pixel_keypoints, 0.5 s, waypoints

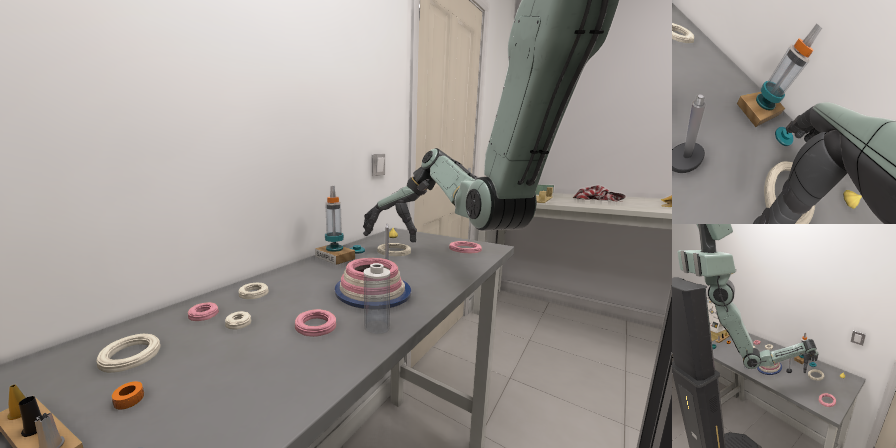R 169 35 1001, -3 97 23, -88 -14 46, 115, tips 20 -21 143, 27 132 146, 5 134 145, -16 135 141. Camera 329, -3 -98 -22

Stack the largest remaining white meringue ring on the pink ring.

R556469562572526556537514569t500499500i500505497m500500500r500500499
